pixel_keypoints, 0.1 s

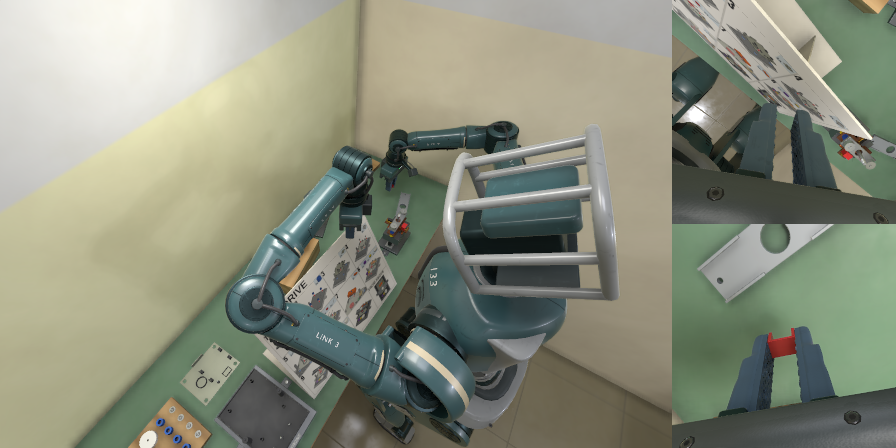R 207 -146 1217, 1 59 80, -62 63 -46, 19. L 34 15 773, 1 60 80, 5 -80 60, 14. Base. Camera 958, -1 -60 -80

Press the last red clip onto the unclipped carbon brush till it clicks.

R557415461555449460552454467 L514458500 B500500500
